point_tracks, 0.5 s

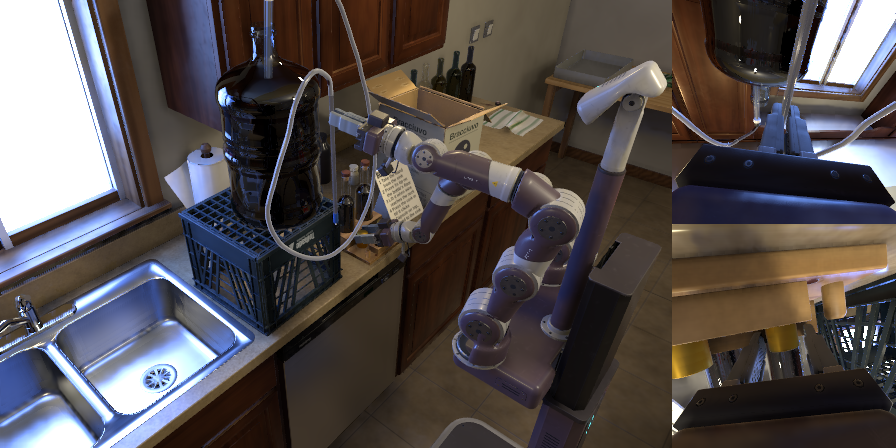R 88 34 1758, -83 6 56, -45 52 -73, 50. L 2 -233 1154, -85 -42 32, -51 50 -69, 9. Base. Camera 2012, -1 -82 -57
0: (393.5, 231.5, 1.692)
1: (365.8, 227.7, 1.784)
2: (357.0, 238.8, 1.733)
10: (384.4, 136.8, 1.115)
11: (332.7, 119.0, 1.144)
12: (339.5, 114.2, 1.164)
base: (0.000, 0.000, 0.000)

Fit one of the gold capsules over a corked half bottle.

0: (393.5, 231.7, 1.692)
1: (364.8, 228.9, 1.778)
2: (357.9, 237.6, 1.739)
10: (384.4, 136.7, 1.116)
11: (333.9, 118.1, 1.147)
12: (338.6, 114.8, 1.161)
